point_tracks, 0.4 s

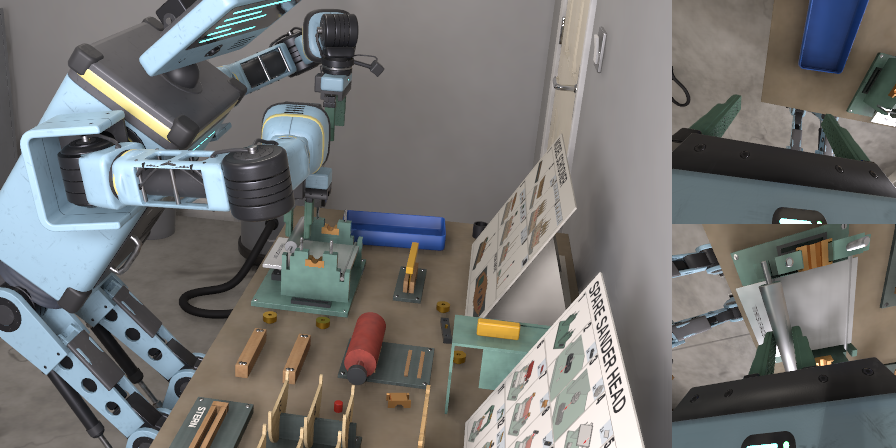R -70 11 1664, -4 93 37, 98 10 -14, 23. L -3 -209 1929, -4 92 38, -19 36 -91, 110. Base. Camera 752, 4 -92 -38
0: (299.2, 167.9, 1.620)
1: (286.1, 228.0, 1.667)
2: (308.7, 230.3, 1.661)
10: (336.1, 71.6, 1.884)
11: (327.9, 134.7, 1.870)
12: (339.2, 118.6, 1.989)
base: (0.000, 0.000, 0.000)

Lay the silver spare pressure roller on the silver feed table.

0: (298.6, 172.2, 1.623)
1: (288.5, 232.4, 1.669)
2: (305.0, 234.2, 1.664)
10: (336.0, 71.5, 1.884)
11: (327.9, 134.6, 1.870)
12: (339.1, 118.6, 1.989)
